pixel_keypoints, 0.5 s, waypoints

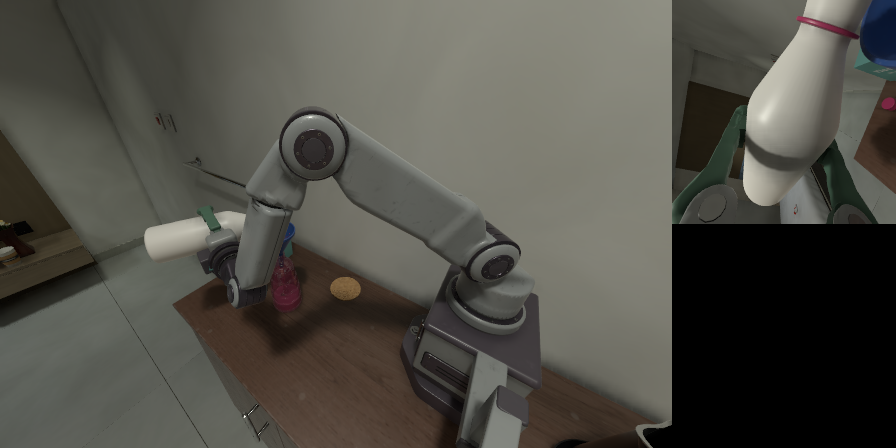R -271 14 494, -62 -41 67, 3 84 54, 78. Camera 569, 0 -85 -52

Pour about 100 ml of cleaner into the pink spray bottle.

R393549499371481505383531494
